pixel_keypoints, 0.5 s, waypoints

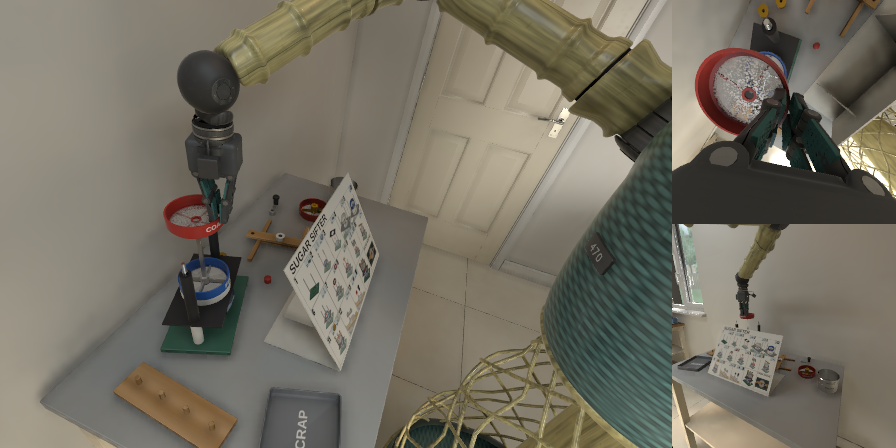R -220 -29 633, -14 78 61, 99 10 11, 8. Base. Camera 720, 14 -78 -61

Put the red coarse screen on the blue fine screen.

R379400511379483511390484509 B500500500
